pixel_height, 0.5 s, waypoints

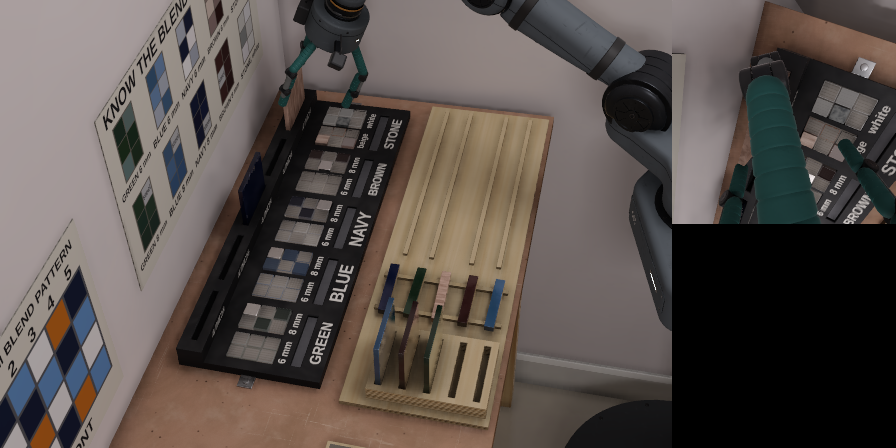R -122 1213 1590, -35 93 11, 67 17 72, 125. Base. Camera 1309, -4 70 71, 100 6 0

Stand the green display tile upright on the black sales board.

R327082153500500499503 B500500500
